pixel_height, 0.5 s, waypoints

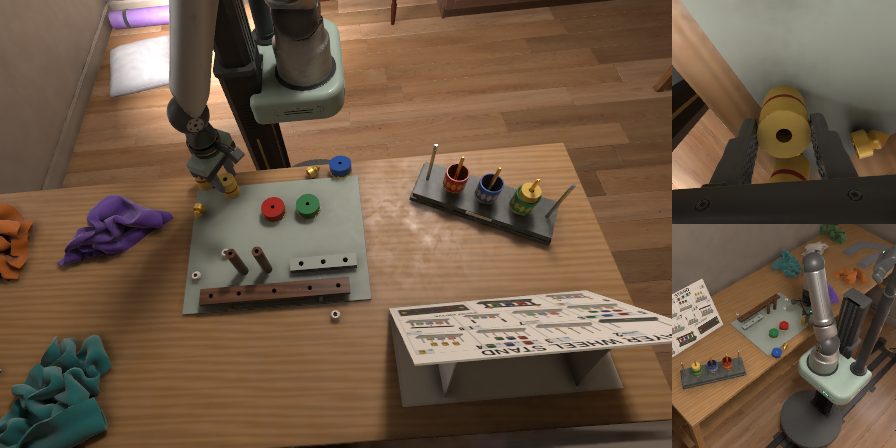R -319 763 534, 0 100 0, -41 0 -91, 40. Base. Camera 833, -6 88 47, 100 6 0

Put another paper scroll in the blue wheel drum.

R247165130500500500494 B500500500
